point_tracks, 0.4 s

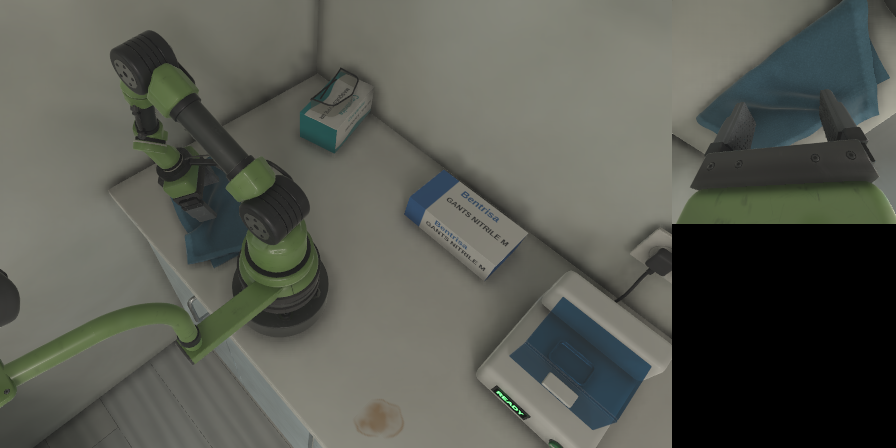R -263 -56 926, 31 50 81, 9 83 -54, 80. Camera 809, 6 -55 -83
0: (170.1, 159.9, 0.829)
1: (207.5, 176.6, 0.953)
2: (204.2, 216.0, 0.898)

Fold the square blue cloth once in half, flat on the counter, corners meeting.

0: (160.4, 178.7, 0.794)
1: (202.1, 201.2, 0.910)
2: (188.9, 235.0, 0.867)
